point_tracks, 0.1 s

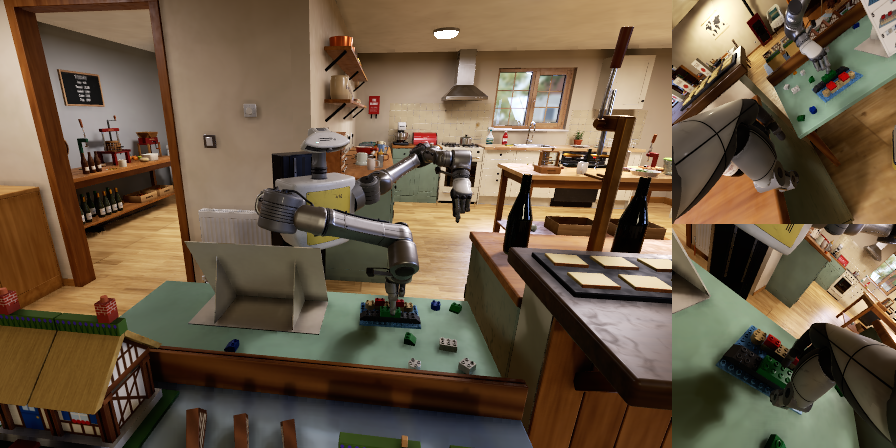R 172 253 1071, 0 95 31, 11 -31 94, 25, tips 14 22 134, 16 79 135, 7 46 77, -11 44 68. L 466 -30 1340, -1 95 31, 13 -30 94, 35, tips 13 -15 133, 17 -86 135, 7 -47 80, -11 -44 71. Base. Camera 637, 0 -95 -30
0: (392.6, 269.5, 1.034)
1: (390.8, 308.5, 1.050)
2: (390.3, 300.9, 1.092)
3: (0.014, 0.022, 0.134)
4: (0.016, 0.079, 0.135)
5: (0.007, 0.046, 0.077)
6: (-0.011, 0.044, 0.068)
10: (458.6, 184.8, 1.303)
11: (453.6, 213.3, 1.365)
12: (456.4, 217.3, 1.314)
13: (0.013, -0.015, 0.133)
14: (0.017, -0.086, 0.135)
15: (0.007, -0.047, 0.080)
16: (-0.011, -0.044, 0.071)
base: (0.000, 0.000, 0.000)

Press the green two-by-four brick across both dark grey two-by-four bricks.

0: (392.8, 273.8, 1.031)
1: (390.9, 312.9, 1.047)
2: (390.3, 305.1, 1.089)
3: (0.013, 0.022, 0.134)
4: (0.017, 0.080, 0.135)
5: (0.007, 0.047, 0.079)
6: (-0.011, 0.044, 0.071)
10: (458.6, 184.8, 1.303)
11: (453.6, 213.3, 1.366)
12: (456.4, 217.3, 1.314)
13: (0.013, -0.016, 0.133)
